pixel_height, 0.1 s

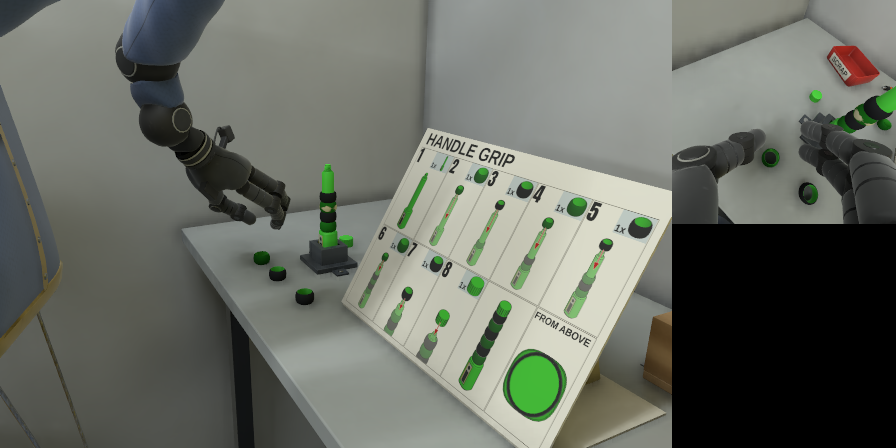R -133 340 1060, 45 72 52, 87 -22 -45, 40, tips 0 -33 177, 15 29 178, -15 29 178. Camera 431, 0 32 95, 100 0 0

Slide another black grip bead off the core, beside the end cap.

R265186142500501500499t500502500i500499500m500500500
